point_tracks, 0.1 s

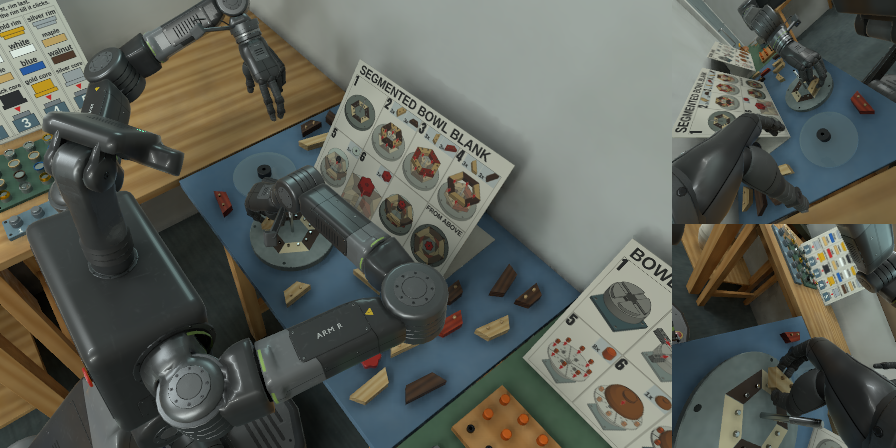R -141 -11 1126, 11 38 92, -90 -34 25, 24, tips 15 27 125, 24 66 125, 6 67 125, -10 43 56, -22 42 51. L -169 -285 1197, 1 62 79, -59 -63 50, 96, tips 15 12 123, 24 -105 124, 6 -106 125, -10 -40 66, -22 -39 60. Base. Camera 931, -1 -61 -79
0: (256.7, 194.1, 1.016)
1: (279.3, 221.4, 1.121)
2: (261.6, 214.5, 1.132)
3: (0.015, 0.027, 0.125)
4: (0.024, 0.066, 0.125)
5: (0.006, 0.067, 0.125)
6: (-0.010, 0.043, 0.056)
7: (-0.022, 0.042, 0.051)
10: (255.6, 55.4, 1.102)
11: (249.7, 87.9, 1.226)
12: (275.4, 113.6, 1.167)
13: (0.015, 0.012, 0.123)
14: (0.024, -0.105, 0.124)
15: (0.006, -0.106, 0.125)
16: (-0.010, -0.040, 0.066)
17: (-0.022, -0.039, 0.060)
base: (0.000, 0.000, 0.000)

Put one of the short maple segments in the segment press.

0: (251.6, 182.0, 0.991)
1: (275.8, 211.4, 1.095)
2: (256.6, 203.9, 1.107)
4: (0.024, 0.069, 0.125)
5: (0.006, 0.068, 0.125)
7: (-0.021, 0.042, 0.051)
10: (255.3, 55.3, 1.102)
11: (249.5, 87.9, 1.225)
12: (275.2, 113.5, 1.167)
14: (0.024, -0.106, 0.124)
15: (0.005, -0.106, 0.125)
17: (-0.021, -0.039, 0.060)
